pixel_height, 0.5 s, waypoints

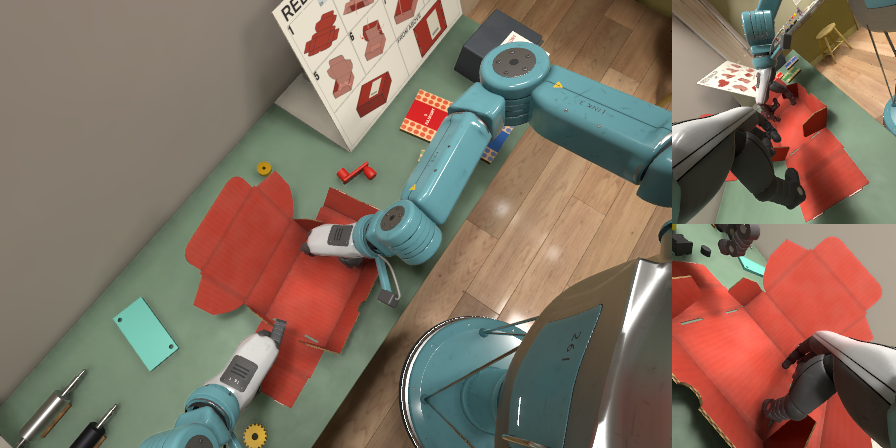R -10 755 189, -1 100 -1, -96 -1 28, 36, tips 15 12 124, 15 82 125, 6 44 73. L -105 698 17, 3 99 10, -41 10 -91, 30, tips 16 -16 107, 16 -78 108, 6 -44 74. Base. Camera 770, 0 95 32, 100 0 0

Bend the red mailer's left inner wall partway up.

R331258004501500499503t501498500i500502500m500500500 L264380017498501500499t500499499i500500500m500500500 B500499500
